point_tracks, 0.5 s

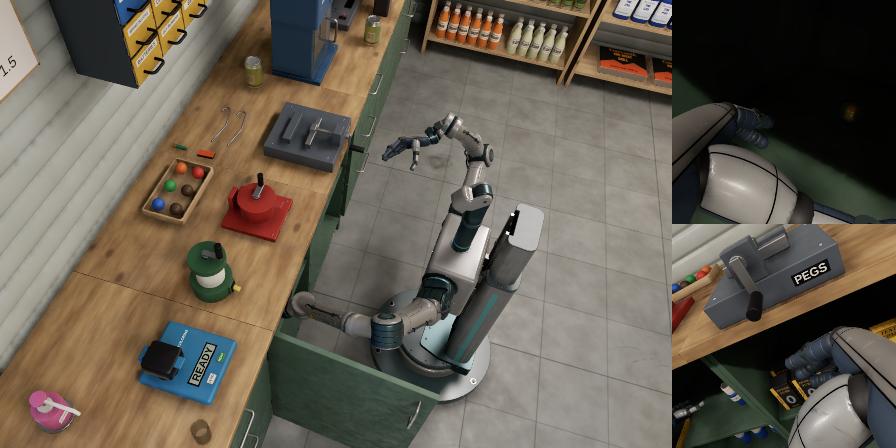R 219 -220 1915, -47 88 -11, -82 -39 41, 93, tips 15 -10 122, 21 103 119, 4 105 123, -13 105 119, -28 102 98. L -285 293 1924, -45 -4 89, 82 -42 40, 93, tips 67 17 107, 23 -122 110, 4 -112 118, -13 -97 116, -27 -89 99. Camera 1804, 7 -59 -80
0: (412.8, 131.0, 1.928)
1: (411.6, 166.0, 1.892)
2: (383.5, 155.0, 1.938)
3: (0.015, -0.010, 0.122)
4: (0.021, 0.103, 0.119)
5: (0.004, 0.105, 0.123)
6: (-0.013, 0.105, 0.119)
7: (-0.028, 0.102, 0.098)
10: (265.8, 312.2, 1.817)
11: (268.1, 298.3, 1.946)
12: (240.1, 313.7, 1.901)
13: (0.067, 0.017, 0.107)
14: (0.023, -0.122, 0.110)
15: (0.004, -0.112, 0.118)
16: (-0.013, -0.097, 0.116)
17: (-0.027, -0.089, 0.099)

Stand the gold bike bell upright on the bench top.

0: (412.7, 131.1, 1.928)
1: (411.5, 166.0, 1.892)
2: (383.5, 155.0, 1.938)
10: (265.8, 312.3, 1.818)
11: (259.9, 302.9, 1.934)
12: (248.6, 309.2, 1.916)
13: (0.057, -0.103, 0.075)
14: (0.027, -0.139, 0.093)
15: (0.004, -0.146, 0.101)
16: (-0.018, -0.139, 0.096)
17: (-0.039, -0.117, 0.084)
